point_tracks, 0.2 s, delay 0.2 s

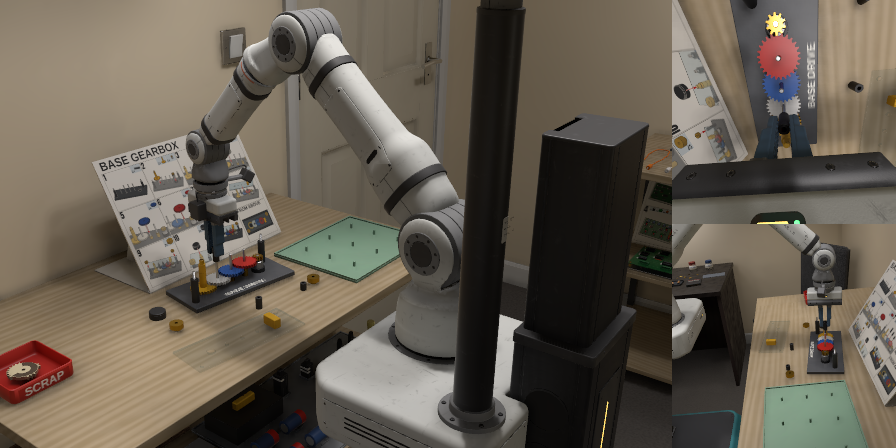R -252 52 1617, 1 93 37, 69 26 -68, 13. Base. Camera 1511, 0 -93 -37
0: (210.5, 193.6, 1.572)
1: (209.9, 245.6, 1.628)
2: (219.0, 250.0, 1.606)
base: (0.000, 0.000, 0.000)

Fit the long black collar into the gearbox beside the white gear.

0: (211.0, 198.7, 1.577)
1: (212.0, 251.1, 1.628)
2: (217.6, 253.9, 1.614)
